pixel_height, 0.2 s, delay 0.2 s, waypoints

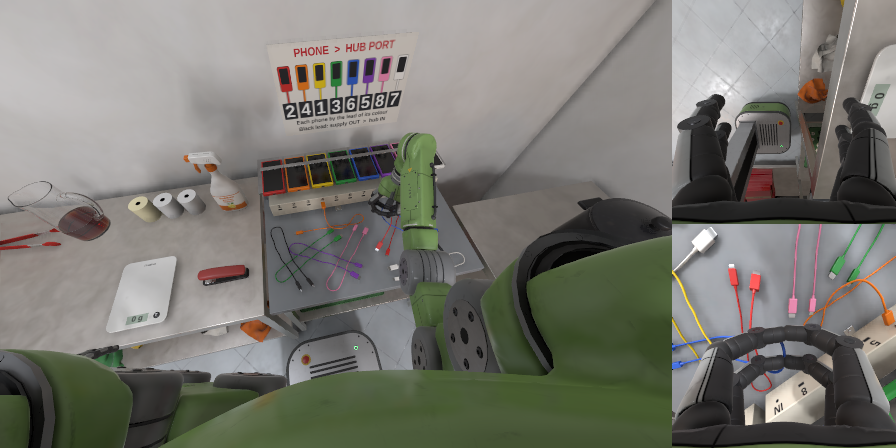R 156 631 442, -20 98 -8, -91 -16 38, 0, tips 18 -3 130, 18 5 131, -18 6 131, -18 -7 130. L -571 651 -45, 0 100 0, -17 0 98, 126, tips 18 74 147, 18 -74 147, -18 -74 147, -18 74 147. Base. Camera 740, 0 85 53, 100 0 0

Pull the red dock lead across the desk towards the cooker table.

R386196181528500504500t501523477i500466464m500466466r500534467 L093385089500501499500 B500500500
